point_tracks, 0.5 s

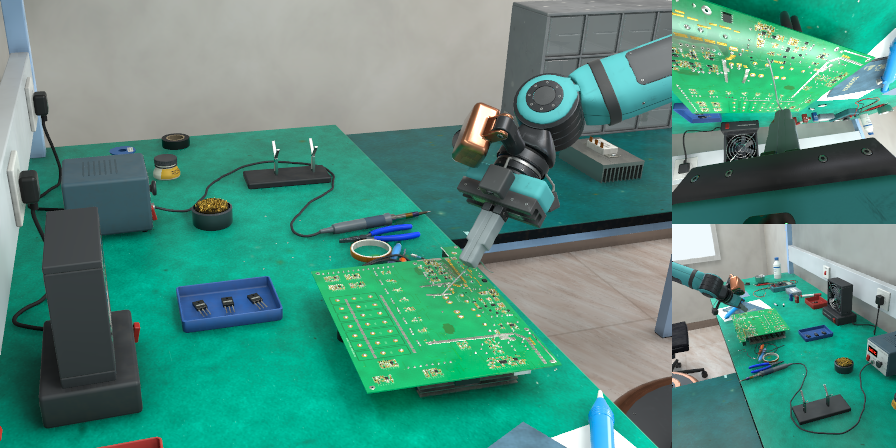R 174 42 992, -50 85 -17, 72 30 -62, 0. Camera 582, 1 -91 -42
0: (512.9, 177.0, 1.012)
1: (463.7, 252.7, 0.998)
2: (476.7, 257.8, 0.985)

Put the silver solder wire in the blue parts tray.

0: (494.7, 171.3, 1.004)
1: (437.6, 243.4, 1.001)
2: (448.6, 249.2, 0.986)
